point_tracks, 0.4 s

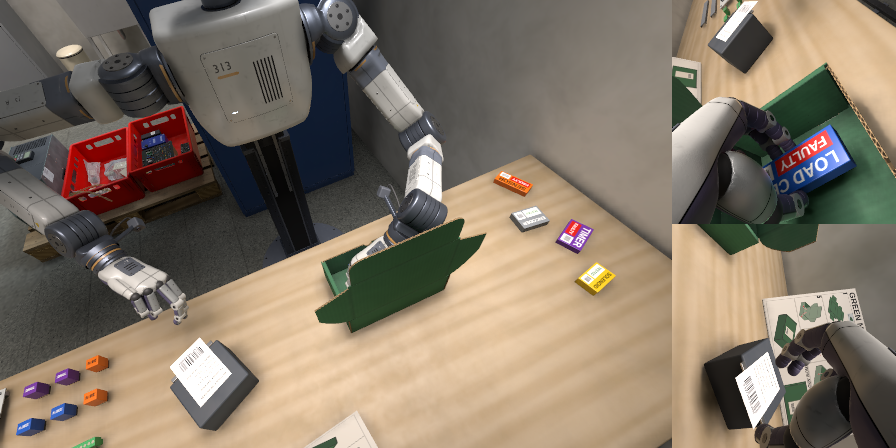R -343 183 629, 20 92 35, 93 -7 -35, 57, tips 15 11 124, 24 82 125, 7 83 125, -10 40 66, -21 39 59. L 71 128 724, 5 62 78, 89 -38 25, 36, tips 14 -20 124, 23 -70 126, 6 -71 125, -10 -43 56, -22 -41 51. Base. Camera 726, -11 -60 -79
0: (140.0, 262.0, 0.587)
1: (150.9, 313.2, 0.643)
2: (179.2, 314.5, 0.616)
3: (0.015, 0.011, 0.124)
4: (0.024, 0.082, 0.125)
5: (0.007, 0.083, 0.125)
6: (-0.010, 0.040, 0.066)
7: (-0.021, 0.039, 0.059)
10: (367.5, 249.6, 0.630)
11: (376.0, 273.2, 0.731)
12: (355.3, 283.4, 0.717)
13: (0.014, -0.020, 0.124)
14: (0.023, -0.070, 0.126)
15: (0.006, -0.071, 0.125)
16: (-0.010, -0.043, 0.056)
17: (-0.022, -0.041, 0.051)
base: (0.000, 0.000, 0.000)

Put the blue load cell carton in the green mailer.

0: (139.7, 261.9, 0.587)
1: (150.6, 313.1, 0.643)
2: (179.0, 314.4, 0.616)
4: (0.023, 0.082, 0.125)
6: (-0.010, 0.040, 0.065)
10: (368.1, 260.3, 0.665)
11: (373.6, 282.9, 0.763)
12: (359.0, 290.2, 0.753)
13: (0.016, -0.031, 0.122)
14: (0.023, -0.064, 0.124)
15: (0.006, -0.065, 0.124)
16: (-0.010, -0.044, 0.055)
17: (-0.021, -0.040, 0.052)
